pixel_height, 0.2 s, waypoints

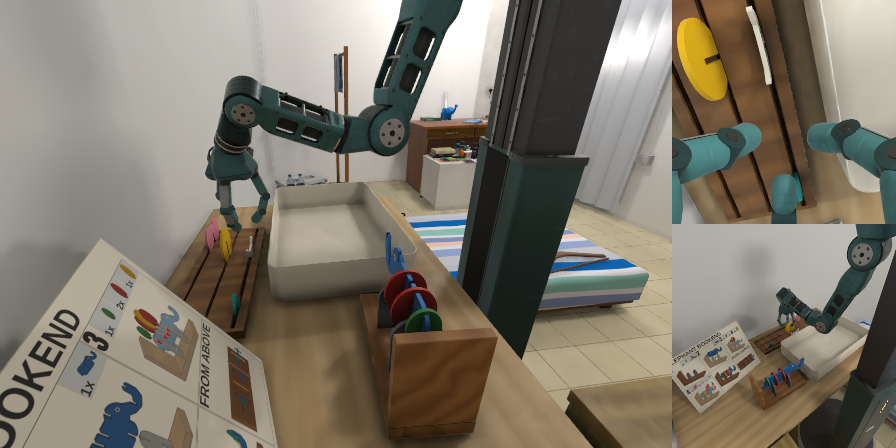R -207 258 590, 2 100 0, 81 -1 -59, 37, tips 0 -27 153, 23 14 152, -23 13 152. Base. Camera 404, -1 42 91, 100 2 0

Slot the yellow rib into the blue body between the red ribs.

R227215139501518502501t500500500i500500500m500500500 B500500500
